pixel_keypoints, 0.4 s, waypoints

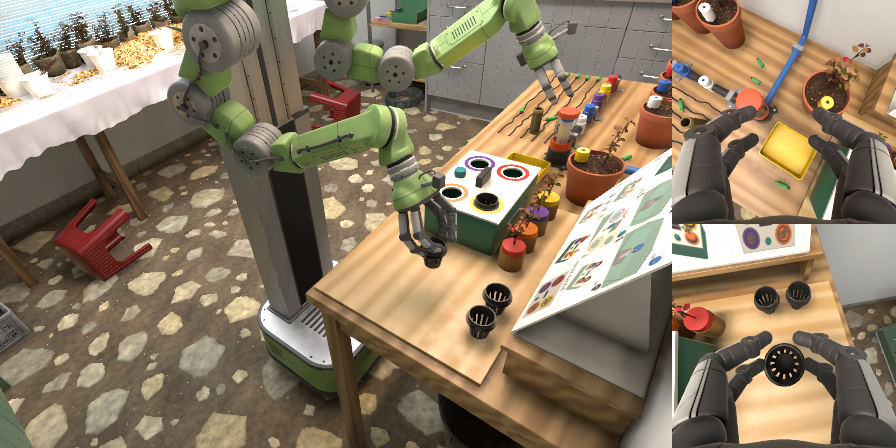R 203 38 817, 46 88 14, -76 47 -46, 22, tips 19 -20 145, 18 17 144, -18 30 146, -18 -30 146. L 563 -342 1042, 62 68 39, -23 63 -74, 61, tips 19 39 147, 18 -39 147, -18 -39 147, -18 39 147. Base. Camera 707, -11 -77 -63

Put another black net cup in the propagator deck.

R589353564620416578615429576t500500500i500499500m500487497r500513497 L700238500722306503717290497t500499500i500500500m500500500r500501500 B500500500
